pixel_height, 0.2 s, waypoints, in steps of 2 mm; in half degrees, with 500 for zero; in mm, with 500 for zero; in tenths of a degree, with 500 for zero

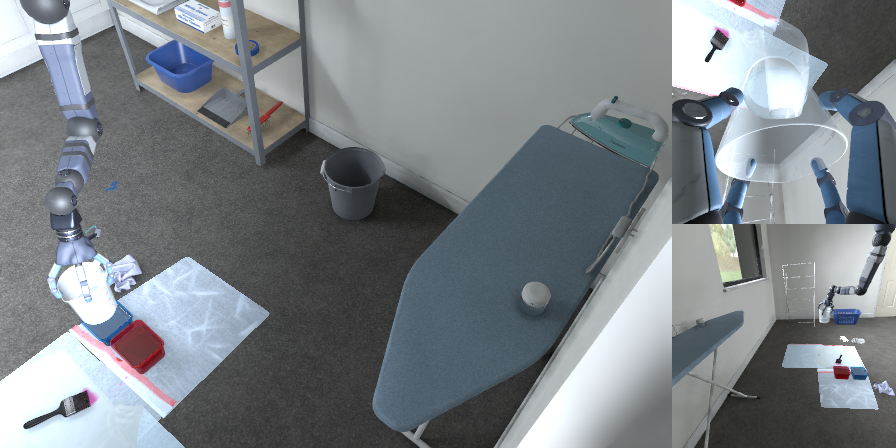R -684 1206 822, 3 92 -39, 49 -35 -80, 116, tips 0 -69 146, 62 -1 146, 0 62 146, -63 -1 146. Base. Camera 1994, 0 76 65, 100 1 0

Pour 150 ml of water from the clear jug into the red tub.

R086290384501500499485t500542495i444492483m496447487r555501485 B500500500
